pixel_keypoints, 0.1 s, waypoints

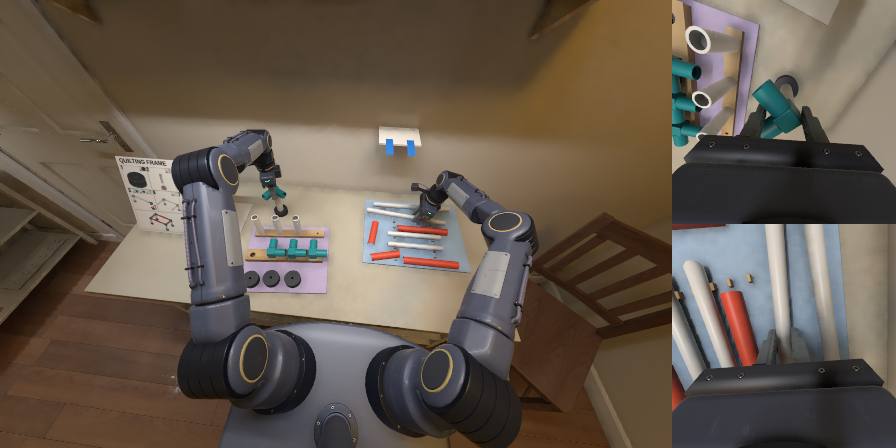R 335 -29 953, -25 51 82, 23 -79 57, 20. L -244 -130 883, 0 58 81, -18 -80 57, 50. Base. Camera 780, 0 -58 -81

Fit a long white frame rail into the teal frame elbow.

R595458481578487489578482478 L430414500437441496438457503 B500500500
